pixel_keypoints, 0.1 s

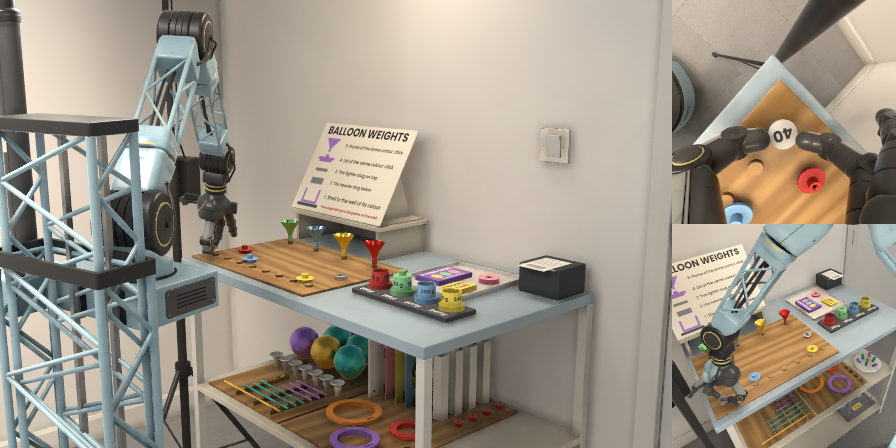R -361 69 2420, -10 91 40, 17 -38 91, 28, tips 0 -28 158, 30 111 167, 0 23 160, -30 113 167. Camera 584, -1 -98 -20

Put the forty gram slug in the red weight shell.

R385474494381533496383527491t500507497i500492505m500490495r500497502
